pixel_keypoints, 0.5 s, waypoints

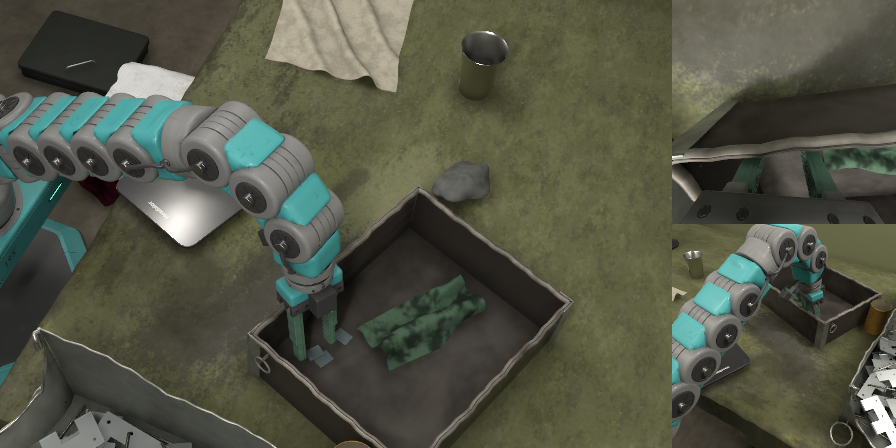R -29 164 1490, 4 71 70, 82 -42 38, 38. Camera 1341, 8 -58 -81

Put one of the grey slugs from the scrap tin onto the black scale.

R472599509459699509494670508
